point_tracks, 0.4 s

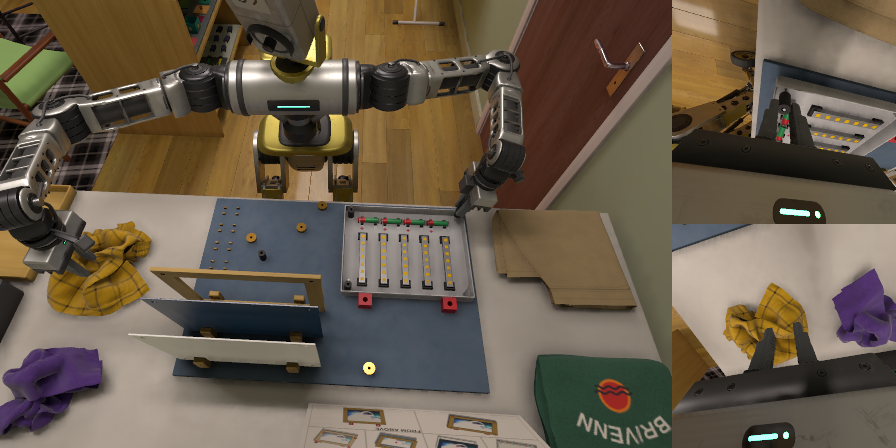R -515 82 806, 1 51 86, -6 86 -51, 26. L 324 -41 1018, -20 50 84, -5 86 -52, 16. Base. Camera 1726, 0 -52 -86
0: (47.2, 234.4, 0.703)
1: (88.5, 252.9, 0.818)
2: (79.8, 273.4, 0.794)
10: (484.1, 179.7, 0.917)
11: (460.8, 212.9, 1.009)
12: (459.2, 201.2, 1.027)
base: (0.000, 0.000, 0.000)

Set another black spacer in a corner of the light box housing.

10: (481.3, 185.0, 0.934)
11: (458.8, 218.7, 1.024)
12: (456.9, 204.0, 1.047)
